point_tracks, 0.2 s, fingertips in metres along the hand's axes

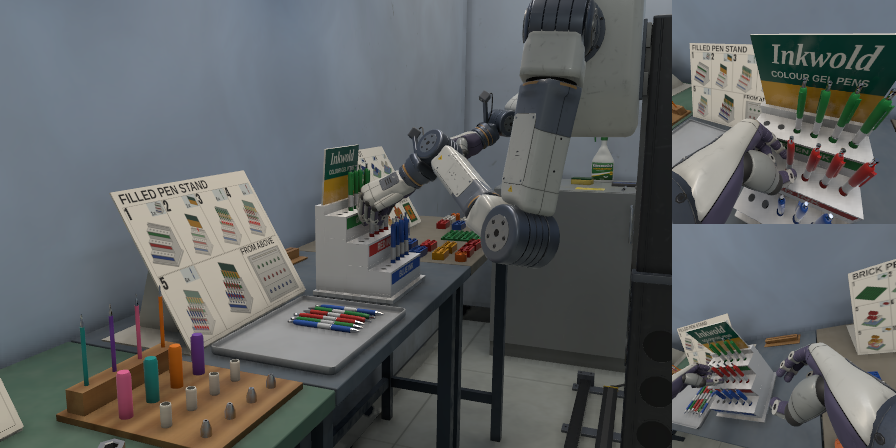R 267 -142 1665, -38 69 -62, -85 0 52, 30, tips 15 24 124, 24 69 126, 7 69 125, -10 40 66, -22 39 60. L 81 -8 1457, -11 73 67, 98 -4 22, 7, tips 15 -31 125, 15 -63 126, 7 -44 71, -10 -40 63, -22 -39 57. Base. Camera 1221, -1 -99 -17
0: (454.9, 137.1, 1.739)
1: (451.4, 165.9, 1.652)
2: (432.6, 166.7, 1.678)
3 thumb: (0.015, 0.024, 0.124)
4 index: (0.024, 0.069, 0.126)
5 middle: (0.007, 0.069, 0.125)
6 ring: (-0.010, 0.040, 0.066)
7 little: (-0.022, 0.039, 0.060)
10: (380.6, 176.5, 1.376)
11: (377.8, 219.0, 1.460)
12: (365.8, 219.6, 1.454)
13 thumb: (0.015, -0.031, 0.125)
14 index: (0.015, -0.063, 0.126)
15 middle: (0.007, -0.044, 0.071)
16 ring: (-0.010, -0.040, 0.063)
17 little: (-0.022, -0.039, 0.057)
base: (0.000, 0.000, 0.000)

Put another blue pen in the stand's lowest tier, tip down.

0: (455.0, 137.1, 1.739)
1: (451.7, 165.8, 1.651)
2: (432.5, 166.7, 1.678)
3 thumb: (0.015, 0.023, 0.125)
7 little: (-0.021, 0.039, 0.060)
10: (380.7, 176.3, 1.376)
11: (378.0, 218.9, 1.460)
12: (365.7, 219.4, 1.453)
13 thumb: (0.015, -0.031, 0.124)
14 index: (0.016, -0.063, 0.125)
15 middle: (0.006, -0.044, 0.074)
16 ring: (-0.010, -0.040, 0.066)
17 little: (-0.022, -0.040, 0.058)
